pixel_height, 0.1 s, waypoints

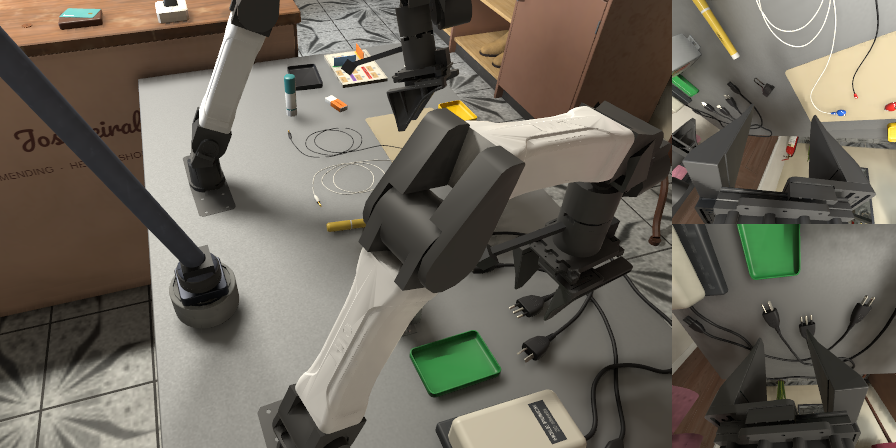R 267 558 440, 8 100 2, -42 1 91, 56. L 132 531 836, 23 90 -36, 40 26 88, 75. Camera 659, 0 69 72, 100 0 0

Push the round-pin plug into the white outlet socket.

R541294075500501504497 L420123131493519489500
